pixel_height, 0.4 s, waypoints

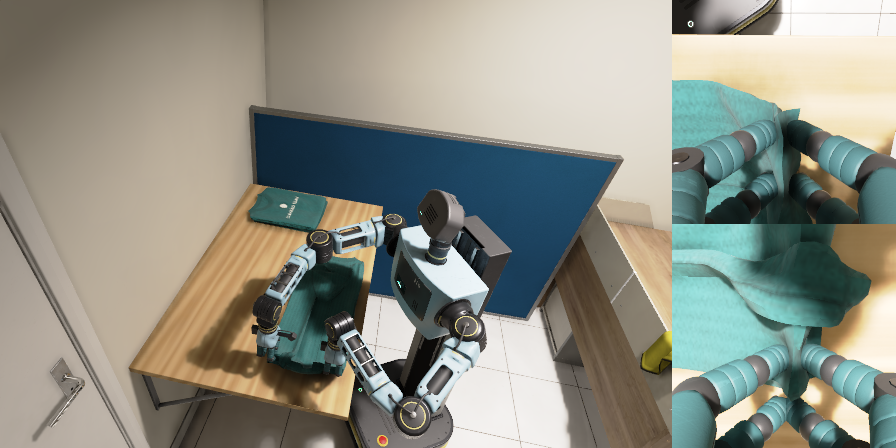R -127 1180 780, 0 100 0, -19 0 -98, 2, tips 19 -3 130, 19 16 131, -19 6 132, -19 -3 132. L 87 1182 733, 0 100 0, -19 0 -98, 2, tips 19 8 131, 19 -11 131, -19 -10 131, -19 10 131. Base. Camera 1259, 5 62 78, 100 -8 0

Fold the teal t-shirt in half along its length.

R270336123500500500498t500527480i500457469m500458463r500542461 L337352120500500500498t500470480i500543466m500543465r500457465 B500500500
